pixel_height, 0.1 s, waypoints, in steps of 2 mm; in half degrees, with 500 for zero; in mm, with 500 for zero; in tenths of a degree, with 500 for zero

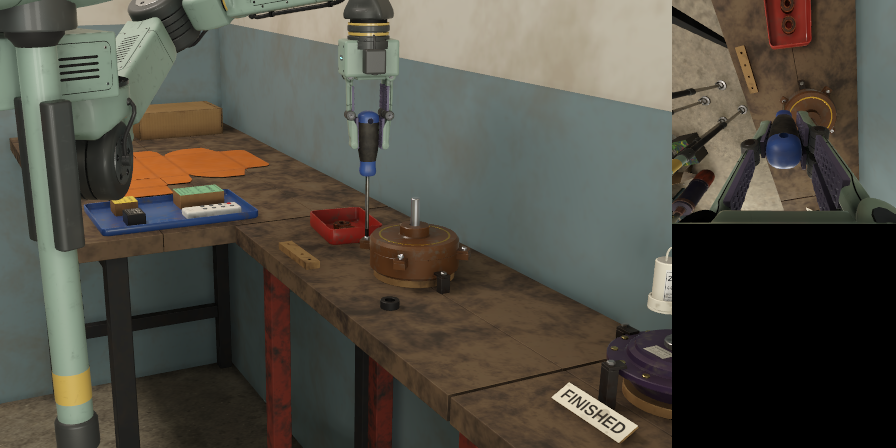R 50 265 1376, 0 100 -1, 98 0 21, 31. Base. Camera 1282, 0 28 96, 100 0 0

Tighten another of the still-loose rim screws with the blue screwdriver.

R367136508499577500491 B500500500
